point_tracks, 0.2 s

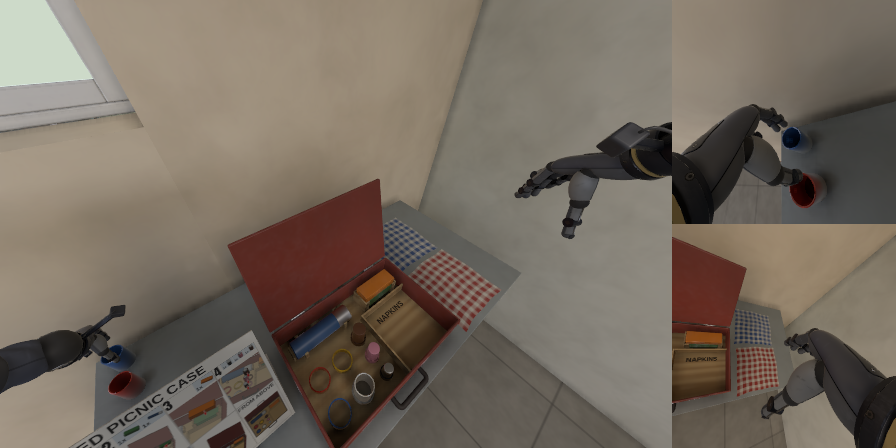R 394 -26 425, 0 74 67, -5 -67 74, 96, tips 15 -12 123, 21 106 124, 4 106 125, -13 107 122, -28 104 102. L -637 351 627, 0 75 67, 84 36 -40, 73, tips 15 -3 124, 24 -91 125, 6 -91 125, -10 -40 66, -21 -39 59. Base. Head -3 42. Camera 827, 0 -75 -67
0: (590.8, 147.9, 0.345)
1: (567.8, 230.3, 0.382)
2: (522.1, 191.9, 0.468)
3: (0.015, -0.012, 0.123)
4: (0.021, 0.106, 0.124)
5: (0.004, 0.106, 0.125)
6: (-0.013, 0.107, 0.122)
7: (-0.028, 0.104, 0.102)
10: (73.9, 329.9, 0.547)
11: (114.6, 358.3, 0.608)
12: (100.4, 338.9, 0.646)
13: (0.015, -0.003, 0.124)
14: (0.024, -0.091, 0.125)
15: (0.006, -0.091, 0.125)
16: (-0.010, -0.040, 0.066)
17: (-0.021, -0.039, 0.059)
base: (0.000, 0.000, 0.000)
head: (-0.048, 0.729)

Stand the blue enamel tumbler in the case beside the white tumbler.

0: (590.8, 147.9, 0.345)
1: (567.8, 230.3, 0.382)
2: (522.1, 192.0, 0.468)
10: (74.8, 333.3, 0.578)
11: (114.8, 358.8, 0.641)
12: (98.4, 342.4, 0.674)
